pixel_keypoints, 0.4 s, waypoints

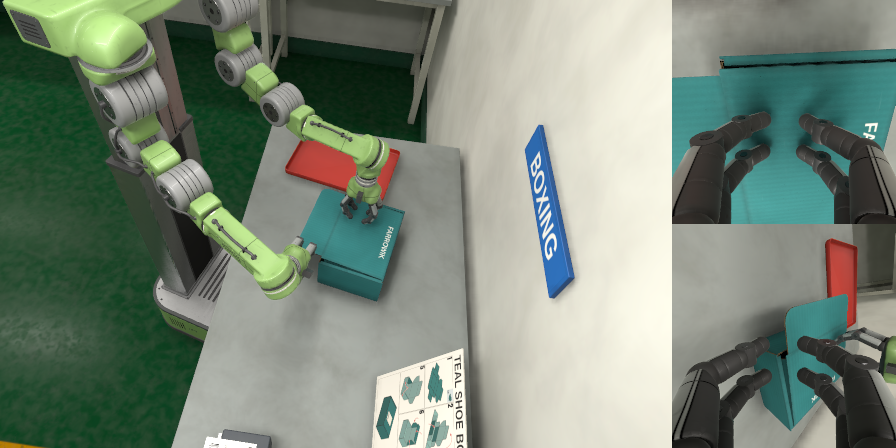R -89 87 1201, 13 -8 99, 40 -91 -13, 27, tips 19 -21 147, 18 21 147, -18 21 147, -18 -21 147. L 70 -32 1369, -7 59 81, 92 35 -17, 26, tips 18 22 146, 18 -21 147, -18 -22 147, -18 21 147. Base. Camera 2014, 7 -59 -80

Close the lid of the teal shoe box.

R454561503460559503468532500i500500500r500500500 L525448511530492509512482511t500501500i500500500m500499500r500500500 B500500500
